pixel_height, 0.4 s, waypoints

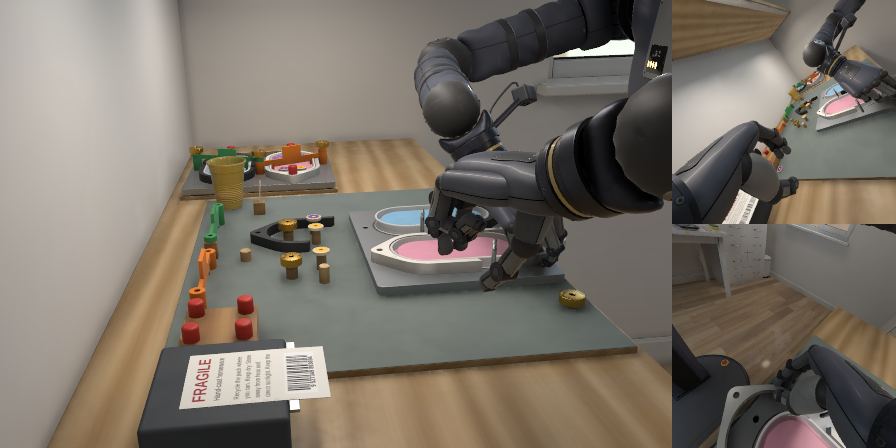R 261 318 773, 30 93 22, 44 7 -89, 1, tips 15 39 125, 24 54 125, 7 56 126, -10 43 56, -22 42 51. L 113 215 512, -22 91 34, 50 40 -76, 34, tips 15 -22 125, 24 -71 125, 7 -72 125, -10 -41 66, -22 -39 59. Base. Camera 360, -1 33 94, 100 3 0

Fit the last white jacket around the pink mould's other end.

R541251041500500500504t500498500i500503500m499502500r500500500l501499501 L471257145500500500499t500500500i500500500r500500500l500500500 B500500500
